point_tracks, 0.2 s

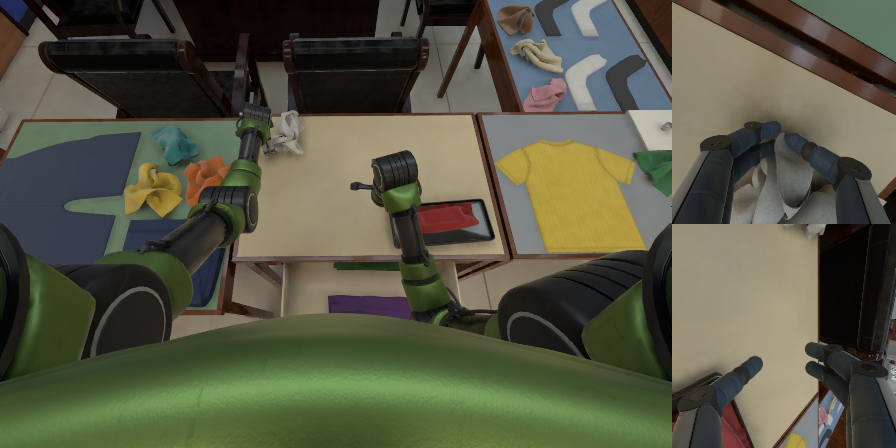R 121 -138 795, 0 -42 91, -1 -91 -42, 46, tips 0 -32 146, 12 31 147, -12 31 147. L -252 -285 1016, 0 36 93, -34 -88 34, 5, tips 0 10 141, 12 -12 143, -12 -12 144. Base. Head 0 69. Camera 1638, 0 -36 -93
0: (383.2, 188.3, 0.686)
1: (375.8, 186.7, 0.809)
2: (377.1, 164.7, 0.782)
3: (0.000, -0.032, 0.146)
4: (0.012, 0.031, 0.147)
5: (-0.012, 0.031, 0.147)
10: (259.2, 124.2, 0.904)
11: (266.6, 144.0, 1.020)
12: (268.3, 149.3, 1.011)
13: (0.000, 0.010, 0.141)
14: (0.012, -0.012, 0.143)
15: (-0.012, -0.012, 0.144)
base: (0.000, 0.000, 0.000)
head: (0.000, 1.198)

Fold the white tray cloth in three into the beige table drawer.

0: (383.2, 188.3, 0.687)
1: (375.8, 186.7, 0.809)
2: (377.1, 164.7, 0.782)
5: (-0.012, 0.030, 0.147)
10: (259.3, 125.0, 0.903)
11: (266.9, 145.3, 1.018)
12: (268.3, 149.6, 1.011)
13: (0.000, 0.008, 0.141)
14: (0.012, -0.008, 0.144)
15: (-0.012, -0.008, 0.144)
